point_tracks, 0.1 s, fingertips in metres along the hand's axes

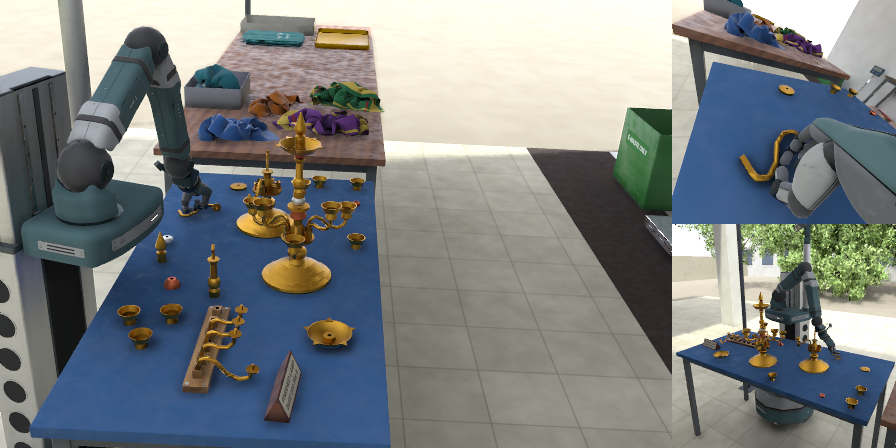R -422 -33 2193, -32 78 54, 67 -22 71, 0, tips 17 36 106, 19 56 108, 6 44 69. Base. Camera 931, 4 -91 -42
0: (200.8, 178.7, 2.128)
1: (189.0, 212.5, 2.185)
2: (194.4, 211.1, 2.200)
3 thumb: (0.017, 0.036, 0.106)
4 index: (0.019, 0.056, 0.108)
5 middle: (0.006, 0.044, 0.069)
base: (0.000, 0.000, 0.000)

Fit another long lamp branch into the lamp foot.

0: (202.3, 172.2, 2.144)
1: (192.8, 209.3, 2.190)
2: (200.2, 206.3, 2.215)
3 thumb: (0.017, 0.029, 0.106)
4 index: (0.017, 0.066, 0.108)
5 middle: (0.006, 0.044, 0.071)
